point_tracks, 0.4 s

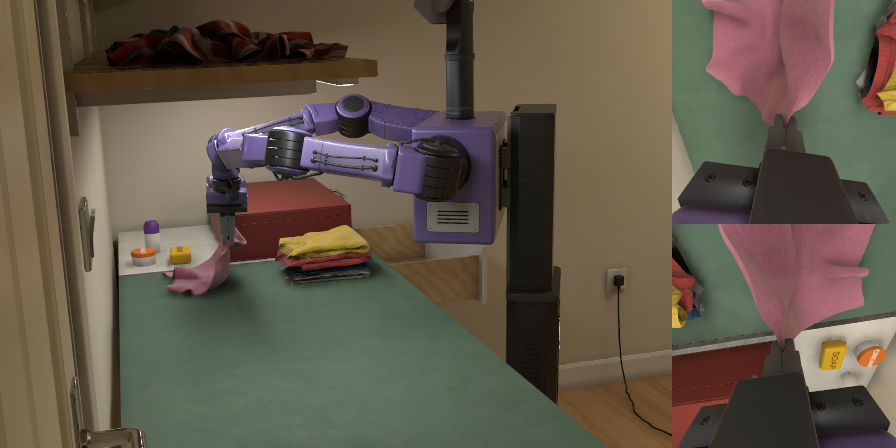R -288 -5 2250, -5 92 38, -96 7 -28, 4. L -259 37 2059, 0 96 28, 100 -3 9, 4. Base. Camera 1398, -4 -97 -22
0: (225.2, 177.8, 2.204)
1: (229.9, 220.6, 2.253)
2: (220.7, 221.2, 2.246)
10: (225.7, 190.0, 2.026)
11: (232.4, 238.4, 2.060)
12: (222.3, 238.7, 2.057)
base: (0.000, 0.000, 0.000)

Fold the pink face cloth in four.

0: (222.5, 159.5, 2.188)
1: (228.3, 203.6, 2.232)
2: (220.6, 204.1, 2.228)
10: (221.6, 171.3, 1.995)
11: (228.9, 220.8, 2.028)
12: (220.4, 221.3, 2.026)
